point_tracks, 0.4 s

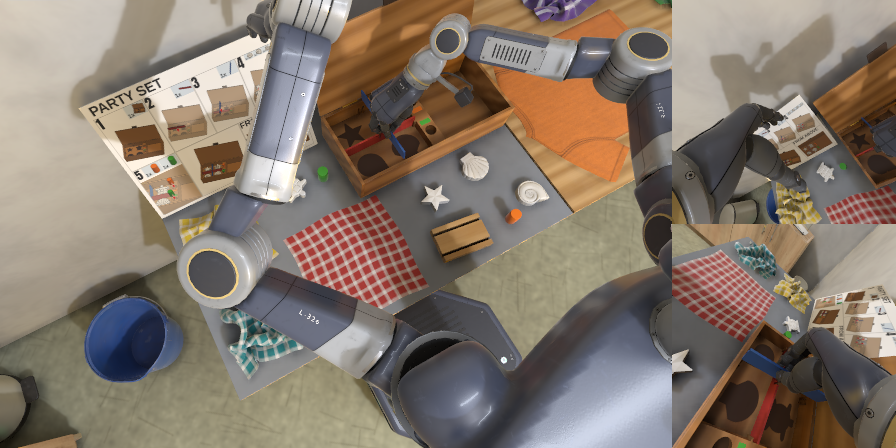R 117 -205 928, 2 32 95, -87 47 -14, 0, tips 12 39 124, 20 52 126, 3 52 125, -10 43 56, -22 42 51. L -61 -256 644, 1 32 95, 47 83 -29, 96, tips 15 12 123, 21 -106 124, 4 -106 125, -13 -107 122, -28 -104 102. Base. Camera 946, -1 -32 -95
0: (394.5, 97.6, 0.814)
1: (392.0, 128.2, 0.930)
2: (384.2, 132.1, 0.927)
3: (0.012, 0.039, 0.124)
4: (0.020, 0.052, 0.126)
5: (0.003, 0.052, 0.125)
6: (-0.010, 0.043, 0.056)
7: (-0.022, 0.042, 0.051)
10: (285.6, -9.7, 0.531)
11: (312.5, 84.4, 0.627)
12: (279.2, 29.9, 0.661)
13: (0.015, 0.012, 0.123)
14: (0.021, -0.106, 0.124)
15: (0.004, -0.106, 0.125)
16: (-0.013, -0.107, 0.122)
17: (-0.028, -0.104, 0.102)
base: (0.000, 0.000, 0.000)

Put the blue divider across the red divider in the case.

0: (398.0, 96.5, 0.821)
1: (392.0, 128.7, 0.935)
2: (384.3, 132.2, 0.931)
3: (0.012, 0.065, 0.113)
4: (0.019, 0.035, 0.119)
5: (0.005, 0.041, 0.119)
10: (285.5, -9.6, 0.531)
11: (312.5, 84.3, 0.628)
12: (279.1, 29.9, 0.661)
